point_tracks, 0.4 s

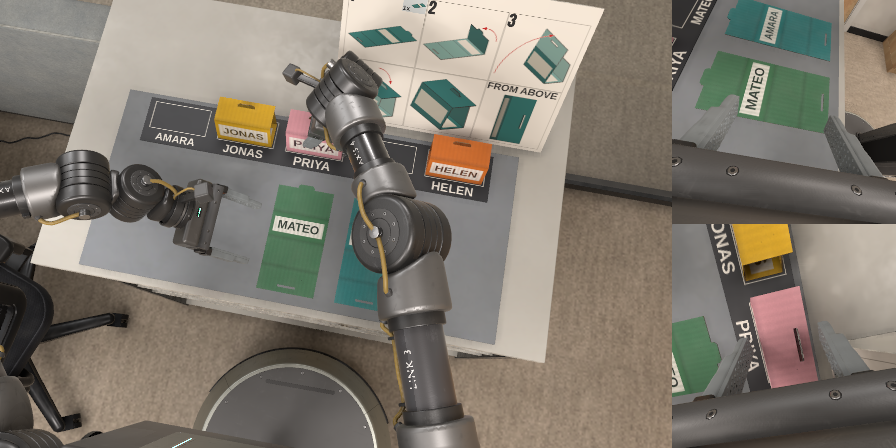R -42 -189 1103, -32 15 93, 19 -96 22, 69. L -158 13 1031, 76 29 58, -19 95 -23, 90. Base. Camera 1879, -1 -23 -97
0: (332.9, 101.1, 0.991)
1: (308.0, 145.0, 1.093)
2: (317.3, 101.8, 1.113)
10: (184.5, 209.9, 0.961)
11: (238.9, 260.8, 1.018)
12: (253.1, 201.1, 1.044)
base: (0.000, 0.000, 0.000)

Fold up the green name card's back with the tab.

0: (332.8, 99.3, 0.957)
1: (307.1, 144.7, 1.059)
2: (316.7, 100.1, 1.079)
10: (184.6, 210.8, 0.964)
11: (238.9, 261.2, 1.022)
12: (252.9, 201.6, 1.046)
